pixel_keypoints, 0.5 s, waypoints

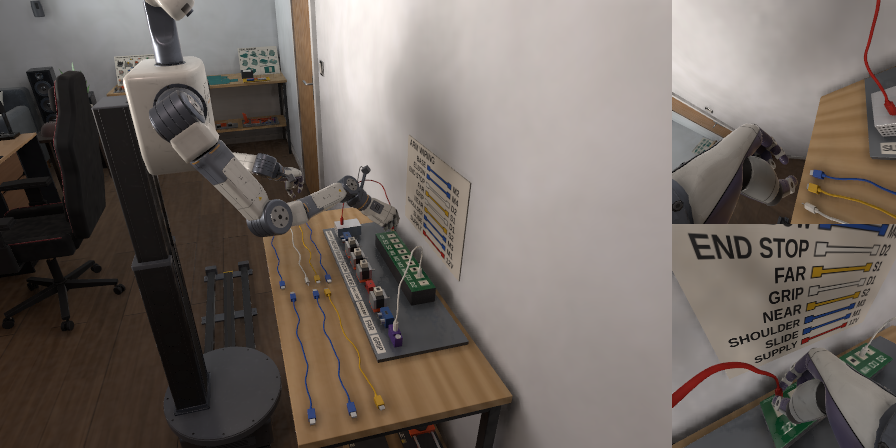R 191 -4 1524, 35 49 80, 83 24 -51, 1, tips 15 36 125, 16 59 126, 7 45 63, -10 43 56, -22 42 51. L -152 -120 1691, 9 70 71, -59 61 -52, 9, tips 15 -30 124, 15 -64 126, 7 -43 74, -10 -40 66, -21 -39 59. Base. Camera 850, -4 -88 -48

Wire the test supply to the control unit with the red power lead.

R545473502552499500556500504t501508498i501492498m500499501r500500501l501499501 L455415500457455500462449500t500500500i500500500m500500499r500500500l500500500 B500500500
